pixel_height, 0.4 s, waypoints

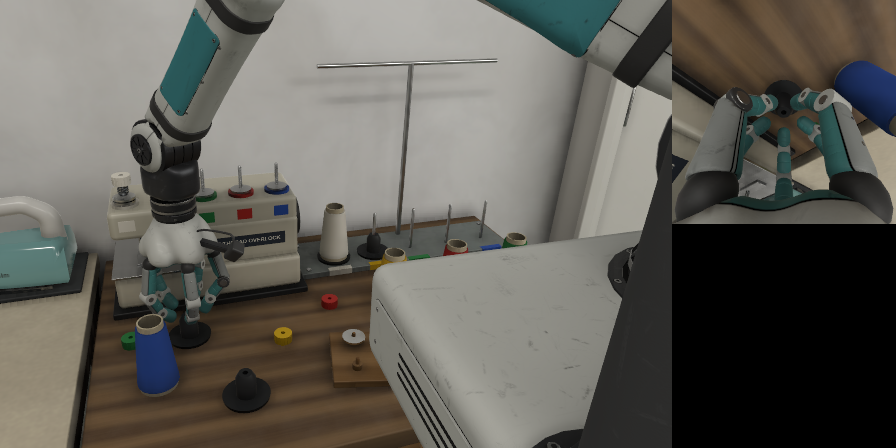R -214 467 673, 0 100 0, -99 0 -17, 36, tips 0 -26 147, 25 -8 147, 15 21 147, -16 21 147, -25 -8 146. Base. Camera 524, 1 44 90, 100 -2 0

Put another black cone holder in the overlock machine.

R187322025500501500490t500505500i495502500m497495500r503496500l504501500 B500500500
